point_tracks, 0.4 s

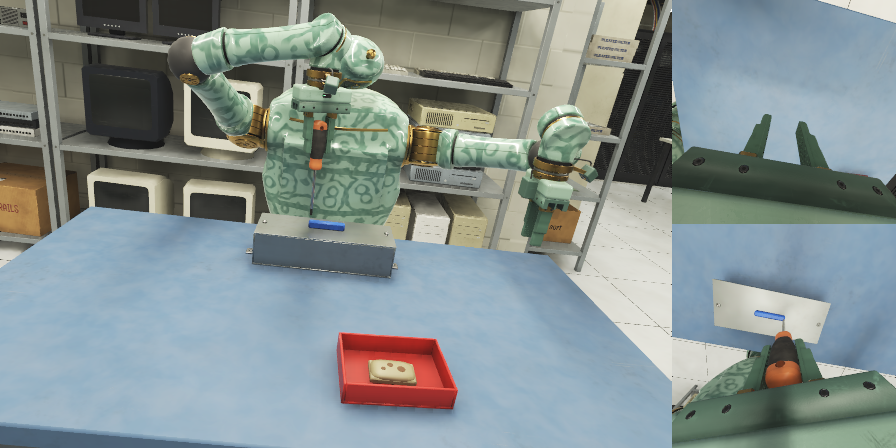R -39 -159 965, -11 93 36, -90 6 -42, 31. L 390 22 927, -12 92 37, -1 37 -93, 36. Base. Camera 463, 12 -92 -36
0: (321.9, 86.2, 0.923)
1: (327.4, 146.2, 0.976)
2: (304.5, 145.8, 0.955)
10: (548.3, 176.3, 0.883)
11: (536.4, 239.8, 0.901)
12: (525.9, 228.8, 0.953)
base: (0.000, 0.000, 0.000)

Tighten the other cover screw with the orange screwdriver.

0: (344.8, 88.5, 0.923)
1: (341.7, 148.0, 0.972)
2: (334.4, 148.6, 0.959)
